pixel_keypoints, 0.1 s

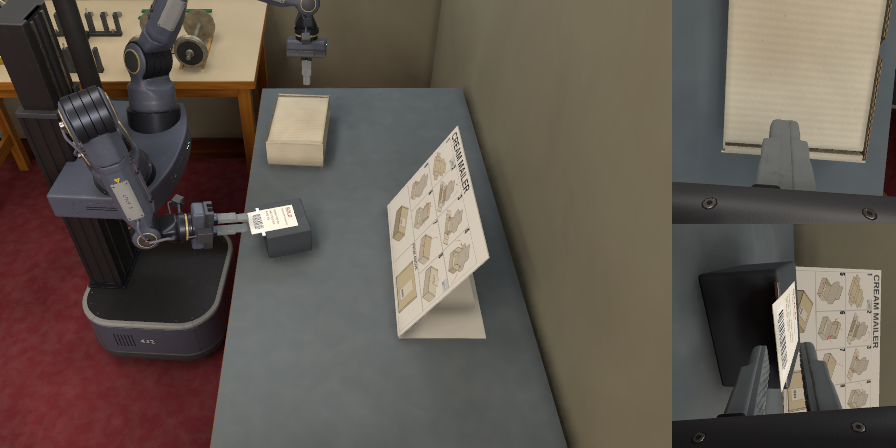R -225 -3 1440, 94 -7 33, 17 -74 -65, 23. L -86 -424 1758, -2 85 53, -100 -5 5, 0. Base. Camera 1873, 0 -71 -70

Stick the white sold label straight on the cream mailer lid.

R364503506414505504414486504 L480209508477272504484273504 B500500500
